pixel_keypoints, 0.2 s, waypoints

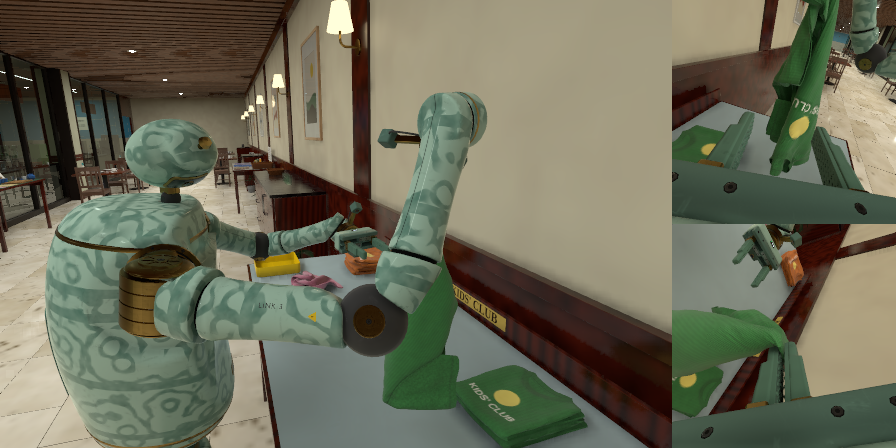R 173 -82 741, 7 28 96, 0 -96 28, 4. L 99 71 1004, 46 29 -84, -89 14 -44, 61. Base. Camera 659, -3 -97 -23

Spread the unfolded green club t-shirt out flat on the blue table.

R602390500591445499590423501 L509521482524546484547537488 B500500500
